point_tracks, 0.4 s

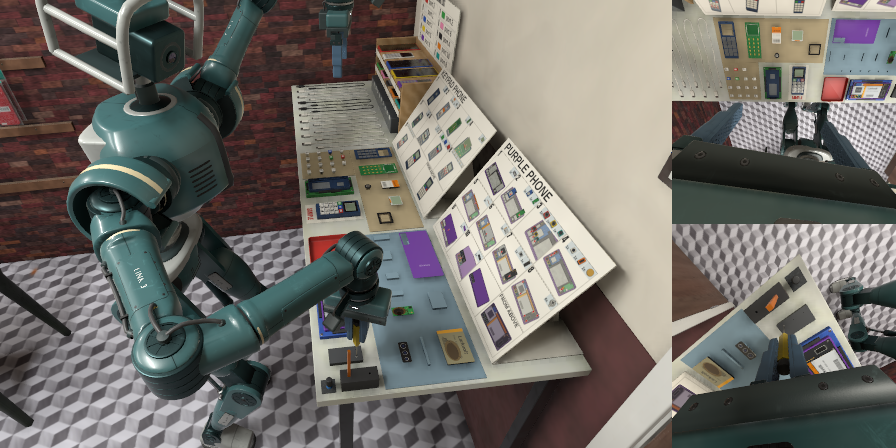R 40 207 815, 2 76 65, -96 -17 23, 13. L 10 -385 1025, 2 76 65, -11 65 -75, 110. Base. Camera 776, -2 -76 -65
0: (356.9, 290.8, 0.738)
1: (364.4, 334.5, 0.812)
2: (347.7, 330.5, 0.819)
10: (338.5, 6.6, 0.947)
11: (336.4, 71.8, 0.976)
12: (341.8, 51.8, 1.074)
base: (0.000, 0.000, 0.000)

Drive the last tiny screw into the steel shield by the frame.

0: (358.1, 289.9, 0.737)
1: (362.1, 333.0, 0.812)
2: (351.8, 330.5, 0.817)
10: (338.7, 6.7, 0.947)
11: (336.5, 71.9, 0.976)
12: (341.9, 51.9, 1.074)
